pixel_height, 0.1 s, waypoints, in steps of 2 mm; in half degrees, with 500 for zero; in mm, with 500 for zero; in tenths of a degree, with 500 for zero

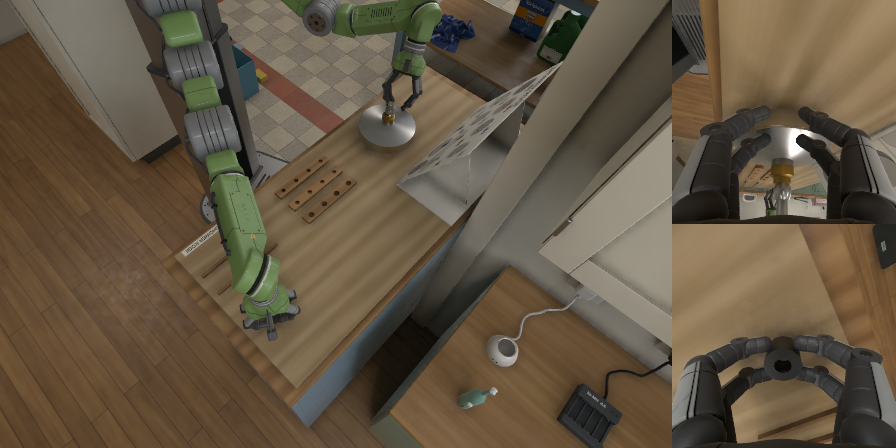R -131 936 283, 0 100 0, -96 0 -28, 20, tips 18 -19 131, 18 17 131, -18 17 131, -18 -18 131. L 207 904 943, -18 90 -39, 91 0 -41, 30, tips 18 23 146, 18 -23 147, -18 -23 147, -18 23 147. Base. Camera 1835, 2 87 49, 100 -2 0

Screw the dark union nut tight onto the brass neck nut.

R273306463500500500485t500508495i500484491m500484491r500516492 L397102464501500499499t500500500i500500500m500500500r500500500 B500500500
